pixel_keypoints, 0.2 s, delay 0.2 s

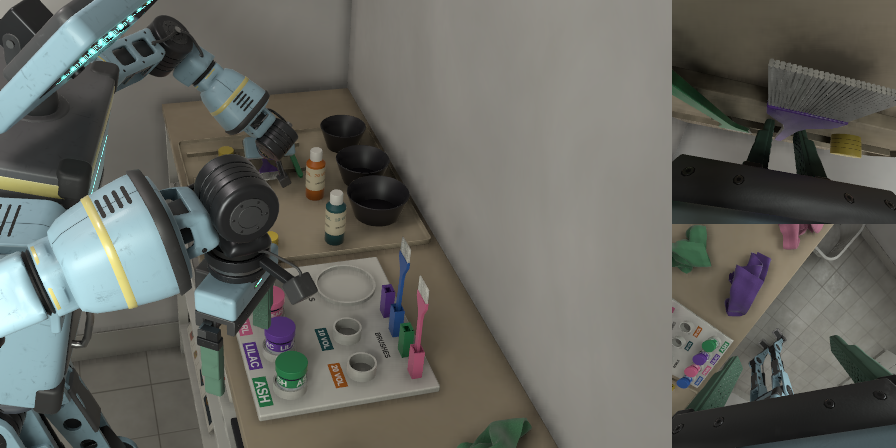R -110 143 1090, -4 81 58, -37 53 -77, 110. L -174 -167 2249, -23 7 97, -97 11 -23, 25. Base. Camera 1194, 4 -81 -58

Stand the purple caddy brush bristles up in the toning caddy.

R403561501428634501378740501 L434383501420395502431393500 B500500500
